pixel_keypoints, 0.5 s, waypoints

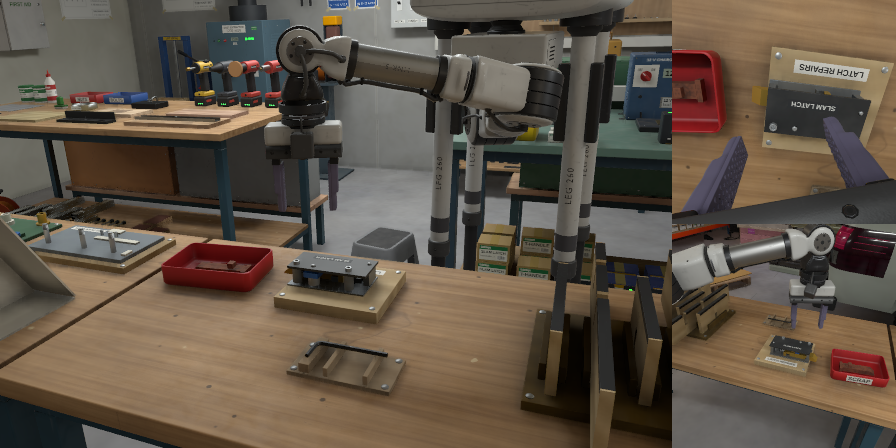R -43 -34 885, 3 94 33, 100 -2 -4, 66. Base. Camera 404, -4 -94 -33

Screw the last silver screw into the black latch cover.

R473341507444458507508456507 B500500500
